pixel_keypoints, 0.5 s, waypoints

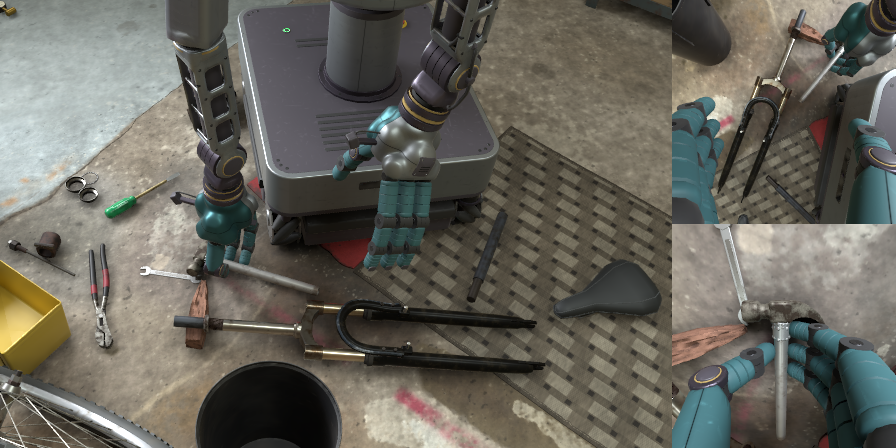R -254 82 1708, -9 64 77, 27 -73 63, 17, tips 0 -28 232, 37 18 235, 0 17 235, -37 17 234. L 56 -24 1409, -38 69 62, -37 -72 58, 202, tips 0 119 232, 37 -117 235, 0 -116 235, -37 -117 234. Camera 1402, 7 -64 -76

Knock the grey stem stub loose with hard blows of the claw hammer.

R389496492389551495393540490t500518493i500491497m500488496r500491497 L554412500t500501500i500499500m500500500r500500500
